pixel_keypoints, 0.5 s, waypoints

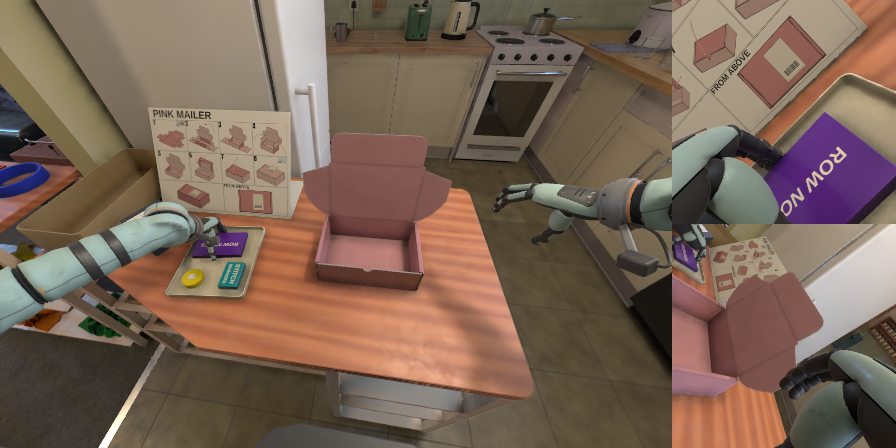R 315 -3 436, -5 46 89, -59 -73 34, 66, tips 12 0 104, 18 79 105, 3 79 105. L -322 52 695, 2 69 73, 2 73 -69, 77, tips 13 9 103, 18 -82 106, 3 -79 105. Base. Head 9 38. Camera 1348, -2 -69 -72

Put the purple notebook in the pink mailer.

R742432503699522504660471500t500500500i500499500m500500500 L364468470377535479386501466t500482504i500509500m500512499 B500500500
